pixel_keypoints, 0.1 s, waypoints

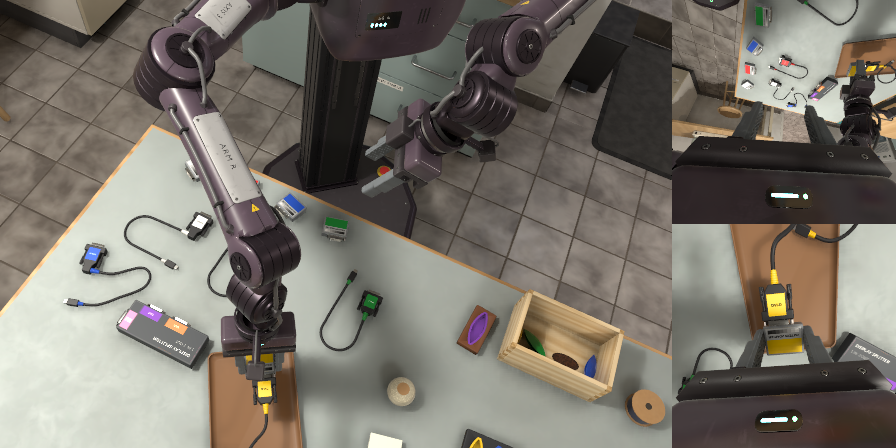R -126 231 1011, -7 65 76, -99 5 -14, 49. L 56 -79 912, -60 33 72, -11 86 -49, 56. Camera 1895, 10 -49 -87

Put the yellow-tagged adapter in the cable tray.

R422652507441706505406711507 L595367502534450501538388501
